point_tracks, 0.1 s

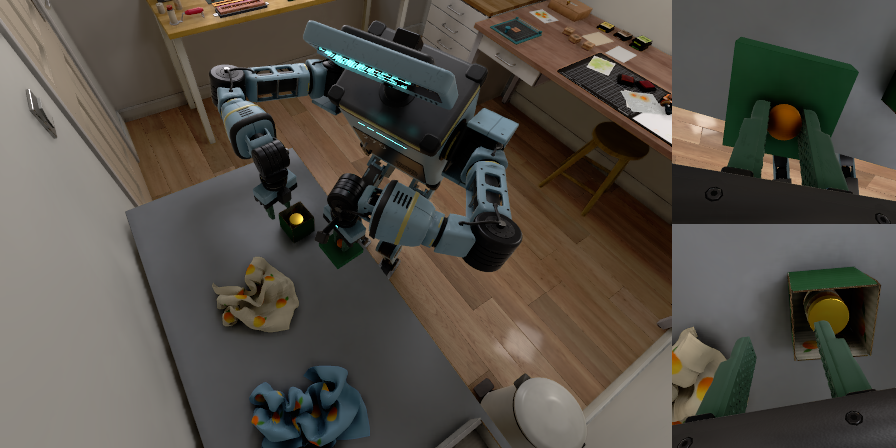R -164 -42 973, -5 54 84, 69 -59 42, 47. L 15 49 909, -4 54 84, -61 -68 41, 23. Base. Camera 930, 5 -54 -84
0: (273.8, 181.3, 0.872)
1: (269.2, 215.0, 0.959)
2: (286.9, 201.7, 0.987)
10: (343.7, 216.4, 0.808)
11: (335.9, 235.8, 0.917)
12: (345.7, 247.1, 0.900)
base: (0.000, 0.000, 0.000)

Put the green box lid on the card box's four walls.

0: (254.6, 186.2, 0.860)
1: (252.4, 220.6, 0.945)
2: (269.2, 205.7, 0.976)
10: (331.3, 201.3, 0.830)
11: (326.3, 223.4, 0.937)
12: (333.4, 231.3, 0.924)
